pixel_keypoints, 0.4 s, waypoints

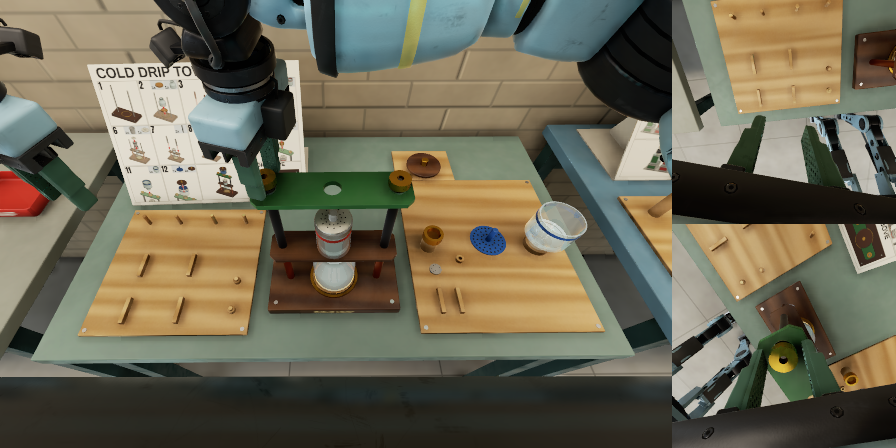R -90 -59 378, -2 57 82, 27 -79 55, 38. L -322 -37 364, 0 57 82, 94 27 -19, 39. Base. Head 0 55. Camera 572, 0 -57 -82

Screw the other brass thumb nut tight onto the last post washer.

R405292500424436529430419474 L138319499 B500500500
